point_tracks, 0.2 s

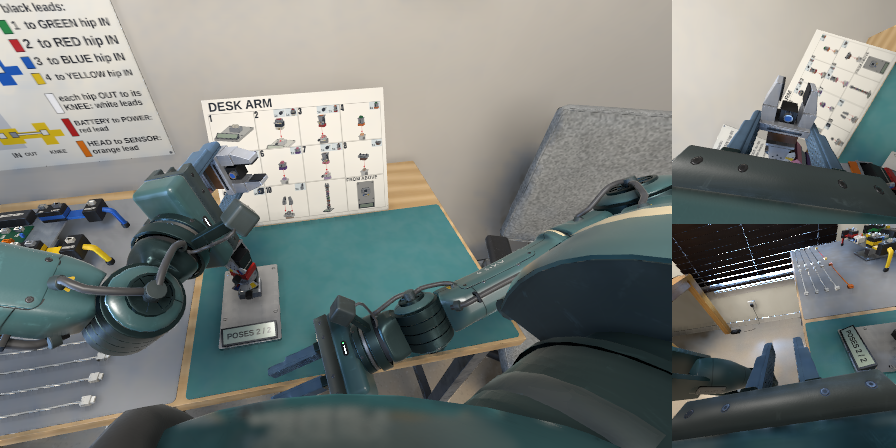R -75 217 419, -89 44 11, -26 -70 66, 26. L -150 -68 411, 8 -66 74, 26 73 63, 57. Base. Head -30 45. Camera 558, 0 -71 -71
0: (359.5, 348.1, 0.406)
1: (282.1, 401.5, 0.404)
2: (277.3, 366.1, 0.435)
10: (181.6, 234.4, 0.322)
11: (235.2, 194.8, 0.436)
12: (206.7, 145.9, 0.387)
base: (0.000, 0.000, 0.000)
head: (-0.523, 0.786)

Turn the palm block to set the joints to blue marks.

0: (359.5, 348.4, 0.405)
1: (282.1, 401.8, 0.404)
2: (277.3, 366.3, 0.434)
10: (181.8, 234.8, 0.322)
11: (238.5, 200.2, 0.442)
12: (202.0, 138.0, 0.379)
head: (-0.520, 0.786)
